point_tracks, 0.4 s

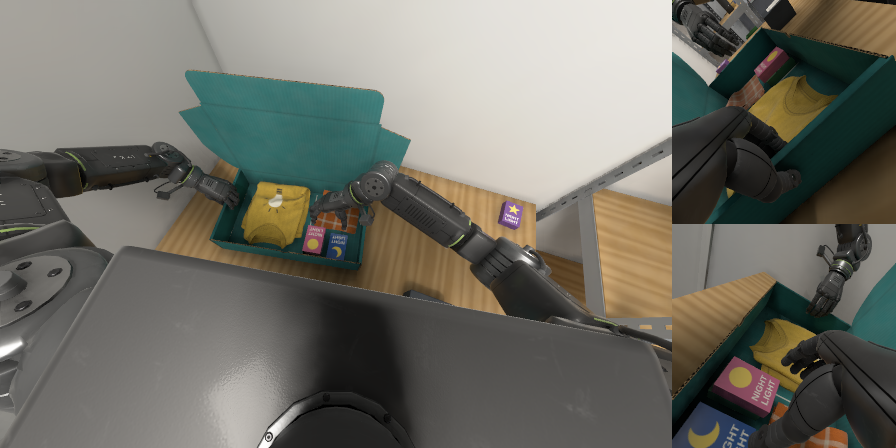R -19 -2 613, -9 59 80, -97 -24 7, 71, tips 13 -3 105, 18 81 106, 3 81 105, -10 81 102, -23 79 90. L -340 -59 710, 4 41 91, -98 -18 12, 5, tips 13 -31 103, 18 -49 105, 4 -49 104, -11 -48 102, -23 -47 92. Base. Camera 1490, 0 -40 -91
0: (331.1, 191.6, 0.517)
1: (344.1, 226.3, 0.610)
2: (312.0, 218.3, 0.617)
3: (0.013, -0.003, 0.105)
4: (0.018, 0.081, 0.106)
5: (0.003, 0.081, 0.105)
6: (-0.010, 0.081, 0.102)
7: (-0.023, 0.079, 0.090)
10: (206.6, 182.4, 0.601)
11: (224.2, 203.6, 0.711)
12: (231.4, 205.0, 0.708)
13: (0.013, -0.031, 0.103)
14: (0.018, -0.049, 0.105)
15: (0.004, -0.049, 0.104)
16: (-0.011, -0.048, 0.102)
17: (-0.023, -0.047, 0.092)
base: (0.000, 0.000, 0.000)

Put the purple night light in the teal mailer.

0: (362.3, 189.4, 0.508)
1: (372.2, 222.7, 0.605)
2: (339.9, 212.6, 0.617)
3: (0.013, -0.004, 0.105)
6: (-0.010, 0.082, 0.102)
7: (-0.023, 0.082, 0.088)
10: (206.5, 182.3, 0.600)
11: (224.8, 203.6, 0.710)
12: (230.6, 204.7, 0.708)
13: (0.013, -0.045, 0.098)
14: (0.017, -0.042, 0.103)
15: (0.004, -0.045, 0.102)
16: (-0.011, -0.046, 0.102)
17: (-0.023, -0.046, 0.092)
